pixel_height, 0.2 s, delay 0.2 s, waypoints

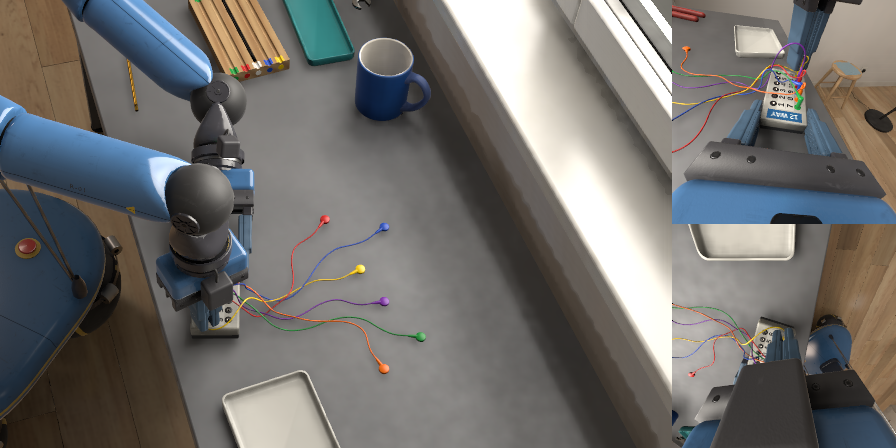R -93 1154 737, 0 100 -1, -84 -1 -54, 4. L -86 1184 833, 4 39 -92, -100 0 -4, 60. Camera 1205, 5 79 61, 100 -6 0

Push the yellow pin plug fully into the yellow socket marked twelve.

R204319040500500500496 L215267011502500500490
